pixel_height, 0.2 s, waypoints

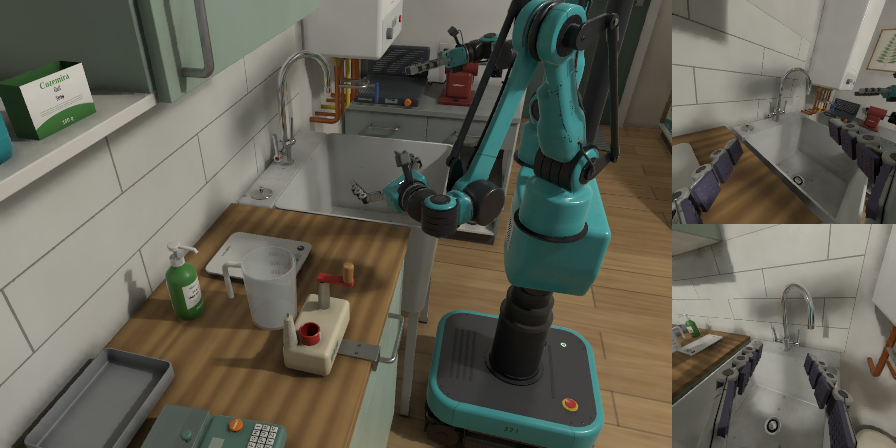R 237 490 1609, -96 23 -15, -8 30 95, 64. L 77 538 1029, -42 7 90, 83 -38 41, 116. Camera 1089, -1 56 83, 100 2 0

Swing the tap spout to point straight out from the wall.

R378068599517511470500 L374168550500500500500
